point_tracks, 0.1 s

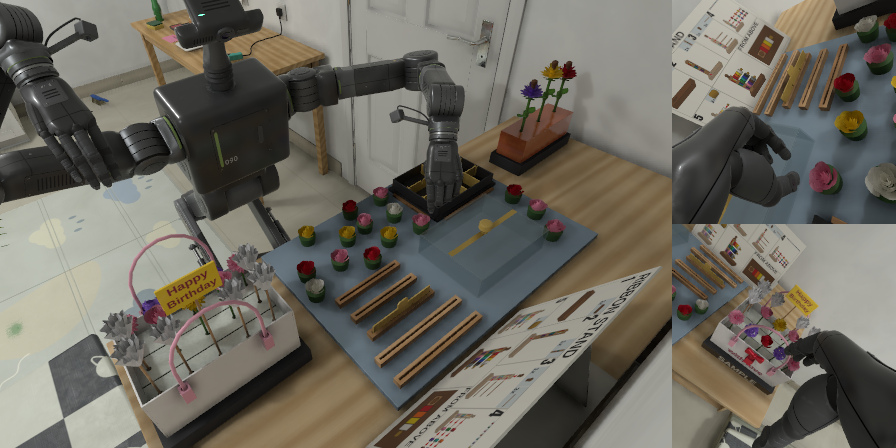R -394 -104 696, 6 74 67, 68 46 -57, 96, tips 15 -12 123, 21 106 124, 4 106 125, -13 107 122, -28 104 102. L 214 -47 943, 4 78 62, 13 -62 77, 7, tips 15 -31 124, 16 -63 126, 6 -44 74, -10 -40 66, -21 -39 59. Base. Camera 723, -6 -74 -67
0: (61.9, 92.0, 0.615)
1: (85.8, 147.9, 0.729)
2: (110.9, 174.4, 0.663)
3: (0.015, -0.012, 0.123)
4: (0.021, 0.106, 0.124)
5: (0.004, 0.106, 0.125)
6: (-0.013, 0.107, 0.122)
7: (-0.028, 0.104, 0.102)
10: (435.8, 155.2, 0.868)
11: (429.9, 198.8, 0.953)
12: (430.4, 205.8, 0.932)
13: (0.015, -0.031, 0.124)
14: (0.016, -0.063, 0.126)
15: (0.006, -0.044, 0.074)
16: (-0.010, -0.040, 0.066)
17: (-0.021, -0.039, 0.059)
base: (0.000, 0.000, 0.000)

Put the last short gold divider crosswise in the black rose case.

0: (61.7, 92.0, 0.615)
1: (85.7, 147.9, 0.729)
2: (110.8, 174.4, 0.663)
10: (429.5, 169.3, 0.833)
11: (423.9, 213.2, 0.918)
12: (426.7, 220.8, 0.897)
14: (0.015, -0.062, 0.126)
16: (-0.010, -0.040, 0.065)
